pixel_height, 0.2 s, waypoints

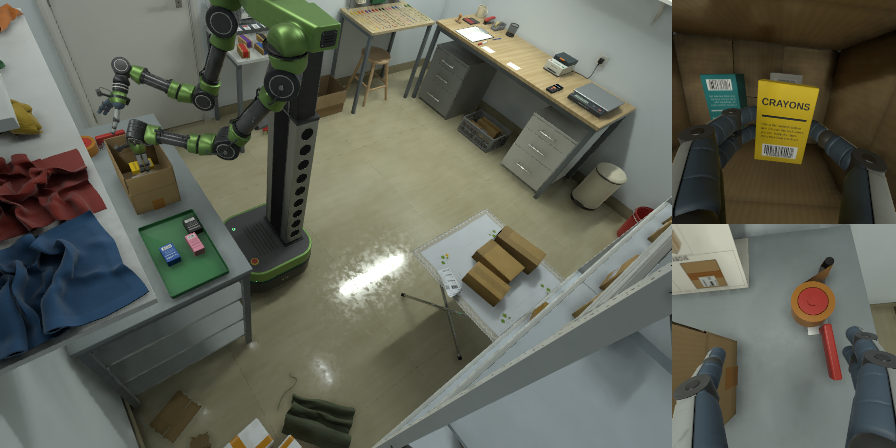R -825 1142 1365, -47 82 -34, -59 0 81, 126, tips 0 -75 145, 12 74 146, -12 74 147. L -658 1229 1211, -5 100 -4, -58 0 81, 50, tips 0 33 145, 12 -34 146, -12 -35 147. Base. Camera 1333, 13 77 62, 99 -16 0

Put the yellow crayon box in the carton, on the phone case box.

R107120191500500500500t500499500i500499500m500500500 L143172052500500501485t500483496i500516497m500515498 B500500500
